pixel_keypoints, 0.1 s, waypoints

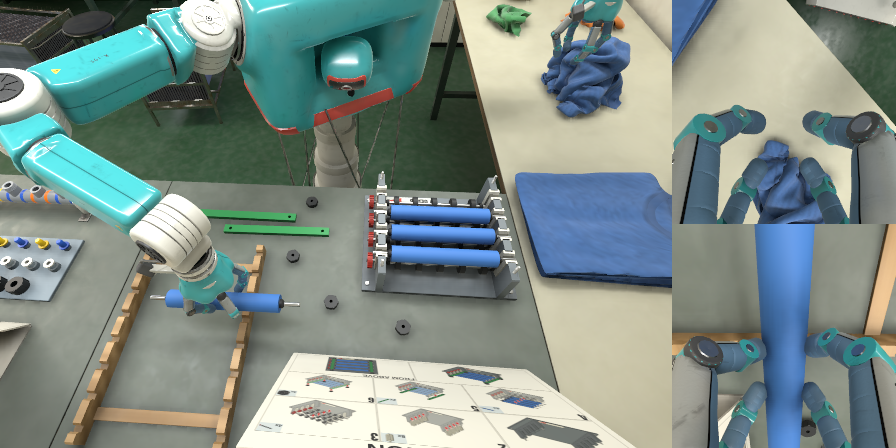R -197 131 590, 2 58 82, 75 -55 37, 39, tips 0 -25 122, 28 0 123, 0 27 123, -27 0 123. L 521 -380 743, 3 57 82, -99 -6 8, 42, tips 0 27 123, 27 0 123, 0 -28 123, -27 0 123. Base. Camera 1417, -3 -56 -83

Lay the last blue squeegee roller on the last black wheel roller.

R406499556414565554433543543t500519491i469500483m500470484r530500484 L766152500718242500747243500t500500500i500500500m500500500r500500500 B500500500
